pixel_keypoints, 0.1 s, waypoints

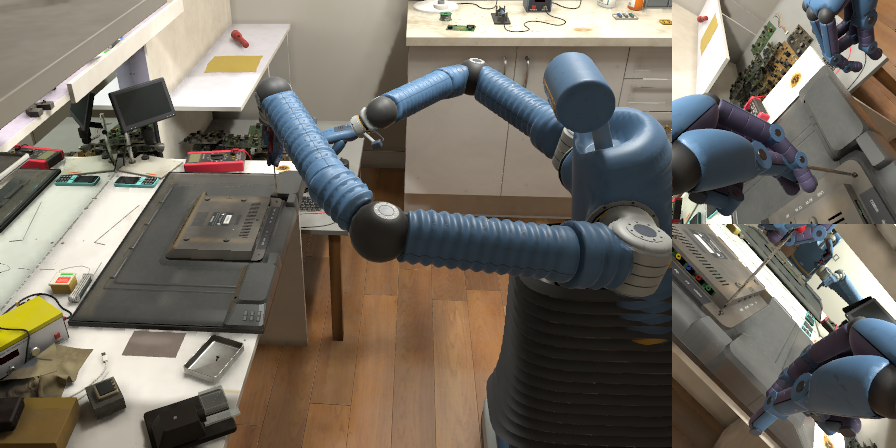R -36 -148 1913, -32 82 48, -95 -25 -20, 3, tips 16 28 144, 15 57 142, 6 35 83, -9 31 70. L -163 -162 1759, -14 86 48, 4 49 -87, 0, tips 17 -53 142, 24 -36 139, 5 -46 143, -9 -36 58. Camera 952, -3 -85 -52

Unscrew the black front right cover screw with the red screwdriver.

R500365500491422500481418499t499498499i500500500m500500500r500500499 L438343498434409501436404501t502478492i494509495m499520489r500500501
